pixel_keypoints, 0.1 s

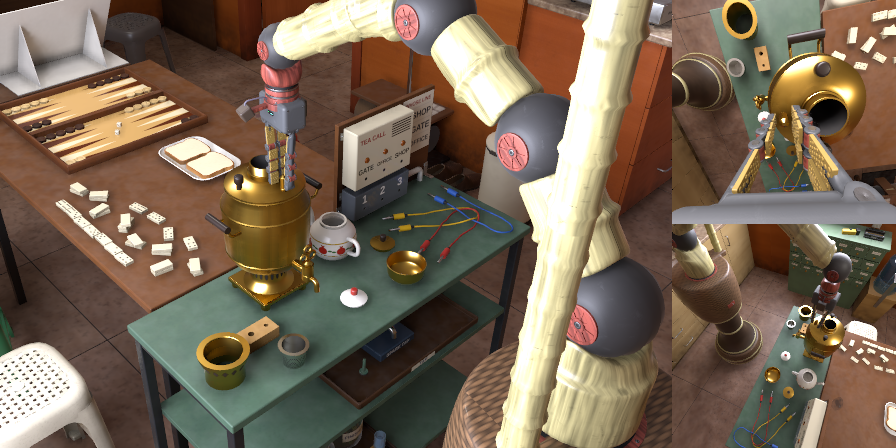R -105 -96 1513, -2 81 59, -60 -48 64, 25. Camera 1125, 2 -82 -58

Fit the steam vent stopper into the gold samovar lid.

R446342496454429496441414496
